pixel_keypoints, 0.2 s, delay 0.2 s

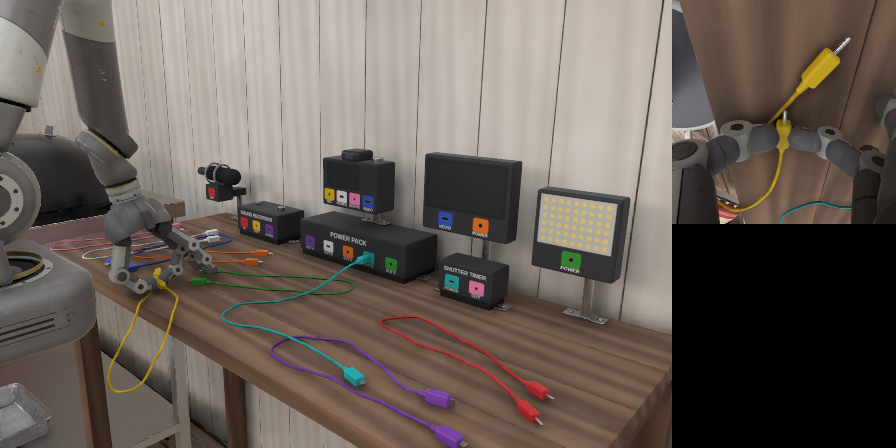R -336 115 1067, 25 93 29, 71 -38 60, 7, tips 0 -16 157, 30 97 175, 0 13 159, -30 95 176. Base. Camera 392, 0 -97 -25

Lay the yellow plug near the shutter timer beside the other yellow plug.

R303502500314596495334582505t500492501i500526483m500509501r500527483 B500500500
